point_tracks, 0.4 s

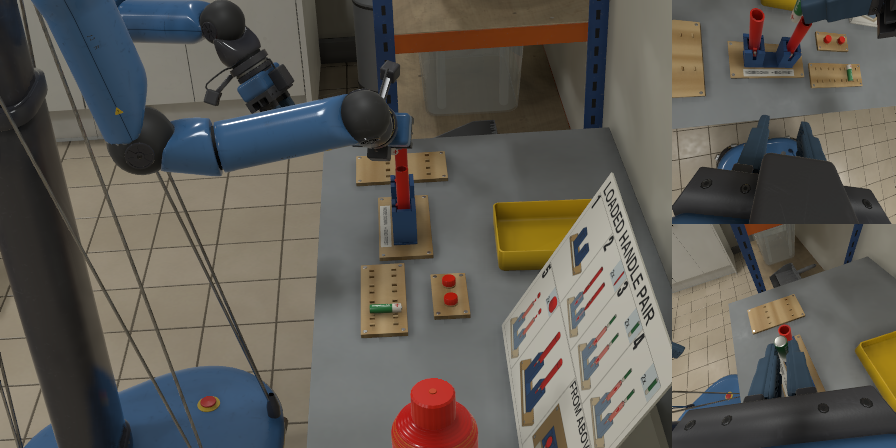R 90 -137 1823, 22 8 97, 97 5 -23, 13. L -65 -148 1883, 55 82 16, -30 37 -88, 36. Base. Camera 1075, -8 -84 -54
0: (376.8, 126.9, 1.706)
1: (380.6, 138.4, 1.826)
2: (400.5, 139.0, 1.819)
10: (256.4, 74.8, 1.864)
11: (290.5, 140.2, 1.858)
12: (301.6, 130.1, 1.908)
base: (0.000, 0.000, 0.000)

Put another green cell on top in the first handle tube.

0: (377.7, 125.3, 1.716)
1: (385.9, 136.1, 1.834)
2: (397.9, 136.7, 1.830)
10: (256.3, 74.8, 1.863)
11: (290.5, 140.2, 1.858)
12: (301.6, 130.0, 1.907)
